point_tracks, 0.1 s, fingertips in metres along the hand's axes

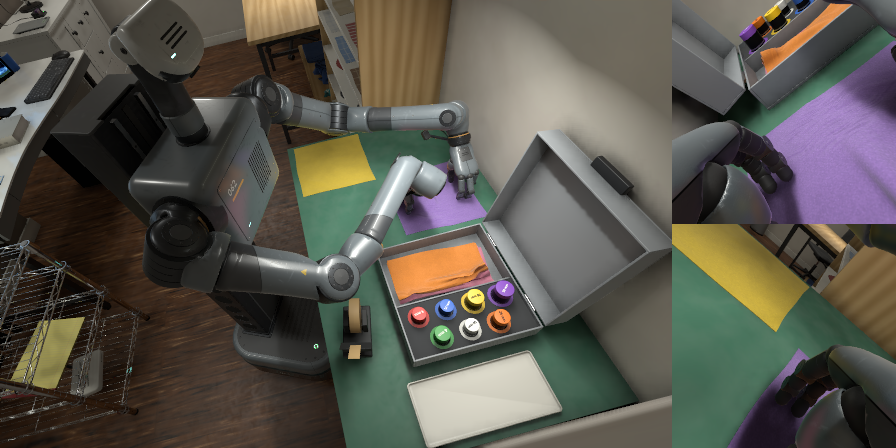R 214 -71 1041, 14 57 81, -23 -78 59, 57, tips 19 10 124, 27 83 125, 6 83 124, -13 40 67. L 376 -116 1046, 14 59 80, -25 -76 60, 56, tips 17 -11 124, 27 -83 125, 6 -83 125, -13 -40 67. Base. Camera 1599, -13 -58 -80
0: (405.0, 173.3, 0.944)
1: (408.2, 209.4, 1.018)
2: (399.6, 191.3, 1.063)
3 thumb: (0.019, 0.010, 0.124)
4 index: (0.027, 0.083, 0.125)
5 middle: (0.006, 0.083, 0.124)
6 ring: (-0.013, 0.040, 0.067)
10: (461.9, 157.3, 0.951)
11: (450.0, 177.7, 1.069)
12: (461.4, 194.5, 1.023)
13 thumb: (0.017, -0.011, 0.124)
14 index: (0.027, -0.083, 0.125)
15 middle: (0.006, -0.083, 0.125)
16 ring: (-0.013, -0.040, 0.067)
base: (0.000, 0.000, 0.000)

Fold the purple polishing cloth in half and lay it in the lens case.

0: (404.3, 176.1, 0.944)
1: (407.9, 212.5, 1.017)
2: (397.9, 193.2, 1.065)
3 thumb: (0.021, 0.004, 0.124)
5 middle: (0.006, 0.083, 0.125)
6 ring: (-0.013, 0.040, 0.066)
10: (461.7, 158.1, 0.954)
11: (449.9, 178.6, 1.072)
12: (461.2, 195.2, 1.027)
13 thumb: (0.017, -0.010, 0.124)
16 ring: (-0.013, -0.040, 0.068)
